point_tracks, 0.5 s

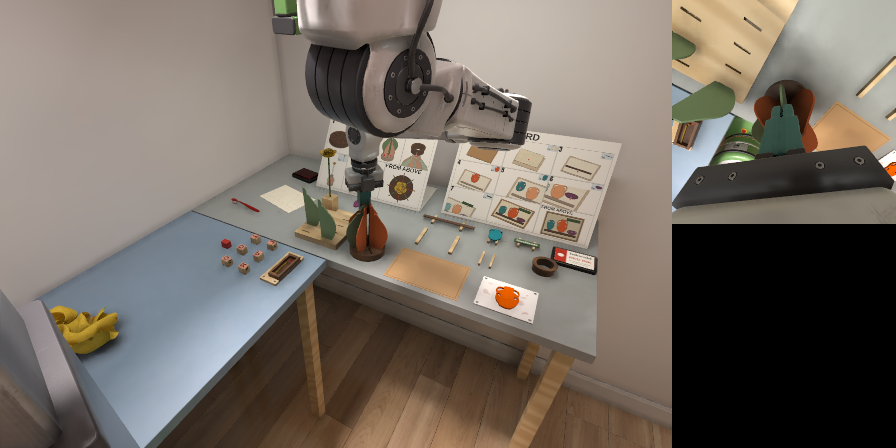R 79 -44 1019, 4 83 55, 98 -15 16, 2. Base. Camera 1452, -4 -83 -55
0: (363.1, 168.7, 0.953)
1: (359.2, 208.1, 1.018)
2: (366.6, 207.0, 1.021)
base: (0.000, 0.000, 0.000)

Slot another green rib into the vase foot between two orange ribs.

0: (363.1, 168.9, 0.953)
1: (357.4, 208.5, 1.017)
2: (368.6, 206.8, 1.022)
